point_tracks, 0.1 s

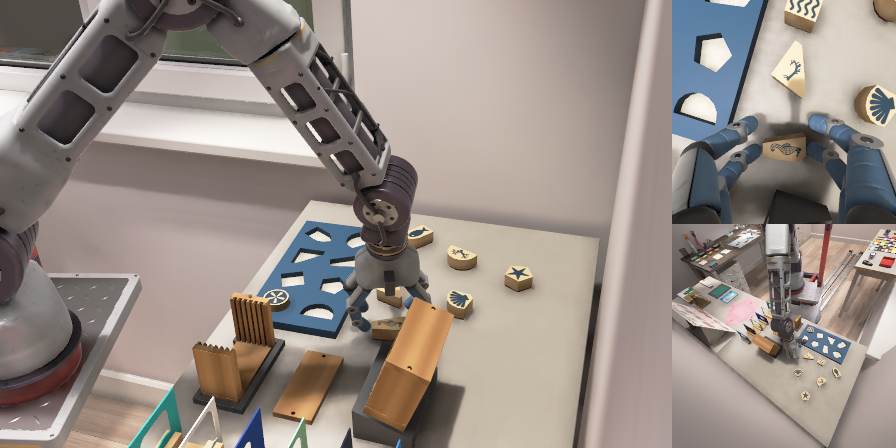R 80 136 1190, 6 70 71, 100 -7 -2, 55, tips 18 -36 146, 18 35 146, -18 35 147, -18 -35 147. Base. Camera 785, -6 -85 -53
0: (386.0, 259.2, 1.106)
1: (362.5, 313.1, 1.191)
2: (411.3, 309.9, 1.190)
3: (0.018, -0.036, 0.146)
4: (0.018, 0.035, 0.146)
5: (-0.018, 0.035, 0.147)
6: (-0.018, -0.035, 0.147)
base: (0.000, 0.000, 0.000)

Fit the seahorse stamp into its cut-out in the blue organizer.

0: (386.1, 261.5, 1.108)
1: (365.3, 315.0, 1.193)
2: (408.6, 312.2, 1.192)
3: (0.018, -0.031, 0.146)
4: (0.018, 0.030, 0.146)
5: (-0.018, 0.030, 0.147)
6: (-0.018, -0.030, 0.147)
